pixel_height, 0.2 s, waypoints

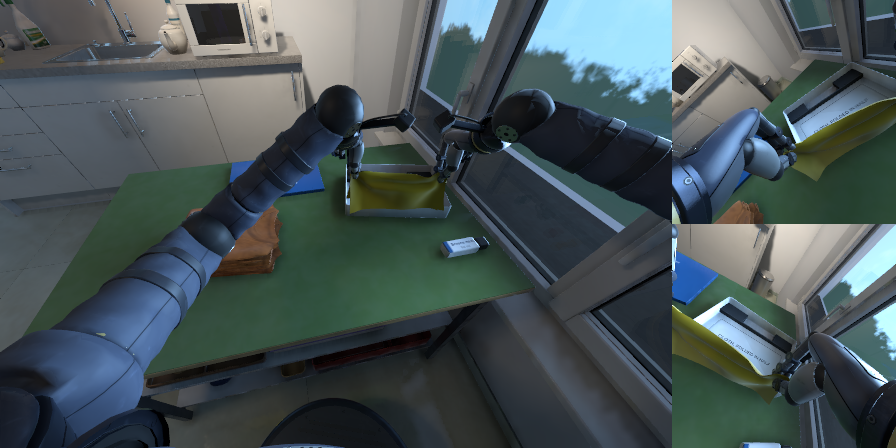R 247 328 481, -7 99 10, 3 -10 99, 0, tips 16 31 123, 24 44 124, 6 42 123, -10 43 56, -22 42 51. L 43 328 493, 7 99 9, -8 10 -99, 0, tips 19 -33 123, 23 -46 124, 5 -40 122, -10 -42 56, -22 -42 51. Base. Camera 502, 0 72 69, 100 0 0

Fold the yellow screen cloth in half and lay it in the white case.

R448177157502497499500t503531487i494487493m498490493r500500500l501499501 L363175158501497500500t500471487i495514493m499508494r500500500l501501501 B500500500
